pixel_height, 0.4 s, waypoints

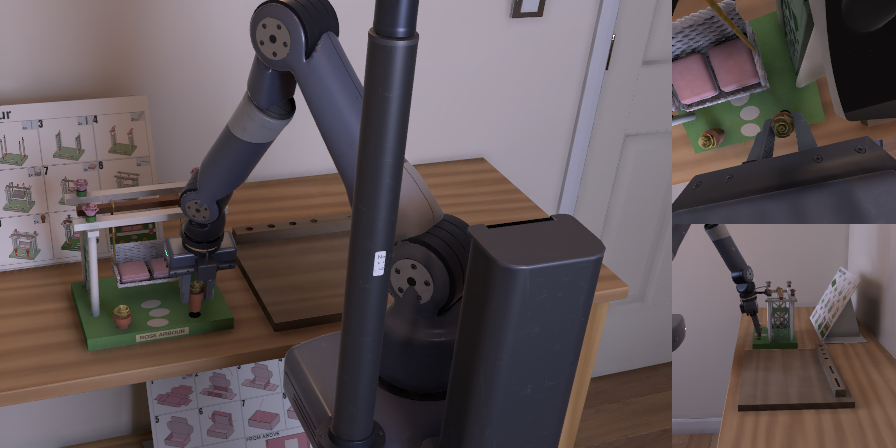R -168 951 1428, -9 97 23, 93 0 36, 28. Base. Camera 1021, 4 49 87, 100 -8 0

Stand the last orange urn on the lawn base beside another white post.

R195295064499499500495 B500500500
